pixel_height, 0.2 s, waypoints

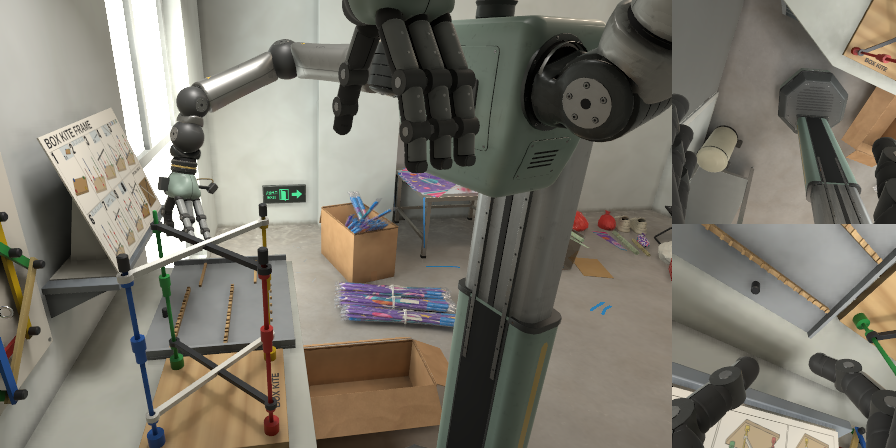R -382 424 965, -14 96 -26, 78 -6 -63, 36, tips 0 -28 145, 23 96 135, 0 26 146, -23 101 131. L 44 67 378, 0 100 0, -47 0 88, 126, tips 0 76 145, 23 -74 147, 0 -74 147, -23 -74 147. Base. Camera 670, 1 38 93, 100 -2 0

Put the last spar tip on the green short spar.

R172268138499511503499t500500499i500505496m500500500r500502499 L384131603 B500500500
